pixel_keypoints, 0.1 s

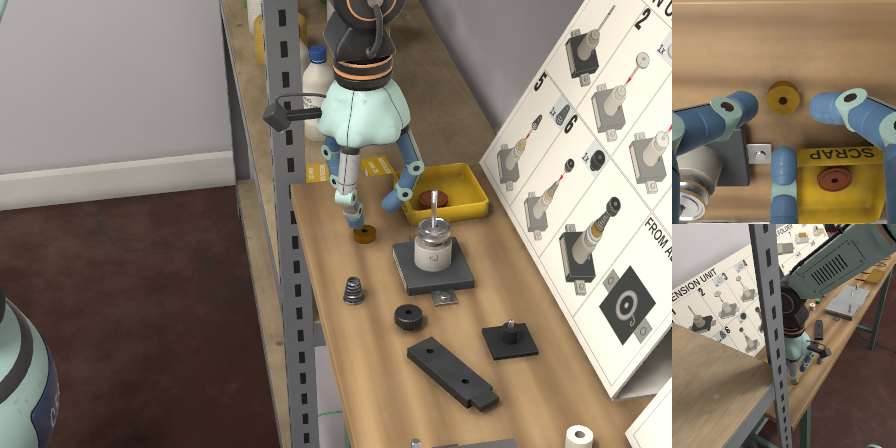R 31 -23 1206, 3 83 56, 36 -53 77, 37, tips 0 -27 147, 23 13 146, -23 13 146. Camera 703, -3 -83 -56

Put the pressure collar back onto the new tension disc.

R526350511519512512536474509t500501500i500500500m500500500
